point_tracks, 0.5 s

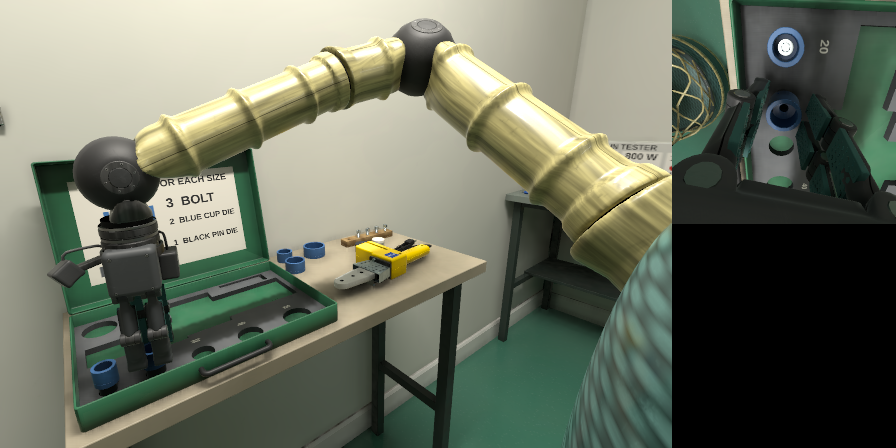R -252 163 475, 2 96 28, -39 -25 89, 39. Base. Camera 1142, -2 -96 -28
0: (134.4, 260.2, 0.442)
1: (148.1, 354.8, 0.449)
2: (151.7, 330.8, 0.502)
base: (0.000, 0.000, 0.000)

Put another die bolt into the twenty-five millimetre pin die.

0: (148.2, 237.2, 0.455)
1: (161.2, 329.5, 0.462)
2: (163.5, 308.7, 0.515)
